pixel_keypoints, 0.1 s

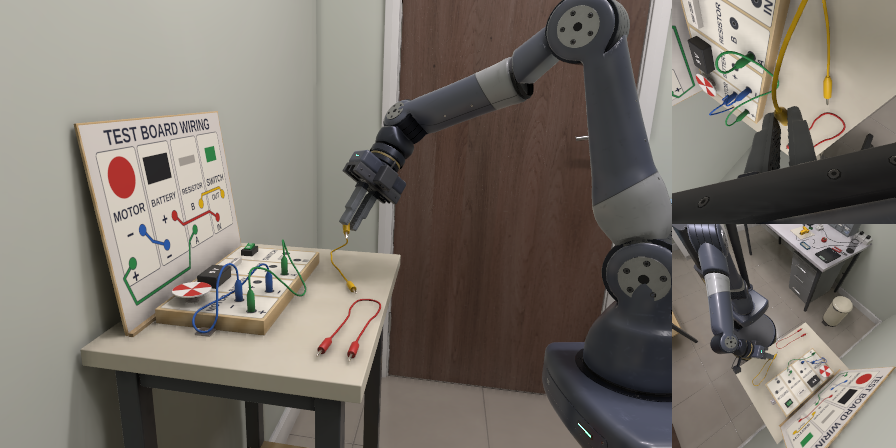R 26 -5 915, -49 85 -21, 72 53 46, 10. Base. Camera 349, 1 -97 -26

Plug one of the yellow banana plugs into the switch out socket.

R539411501500485515507493514 B500500500
